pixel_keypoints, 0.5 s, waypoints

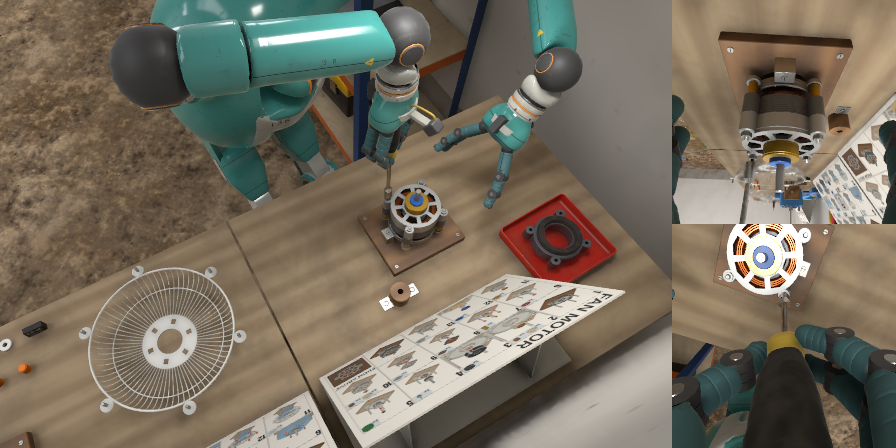R 90 -124 828, 4 47 88, -63 69 -34, 15, tips 0 -17 145, 12 15 145, -12 16 146. L 249 -100 946, -48 64 60, 49 76 -43, 126, tips 0 75 146, 12 -74 147, -12 -74 147. Base. Camera 930, -3 -47 -88

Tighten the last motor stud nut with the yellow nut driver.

R559321494550387493555400497t500521490i500481492m500482492 L671349501652463501606381500t500501500i500501500m500501500 B500500500
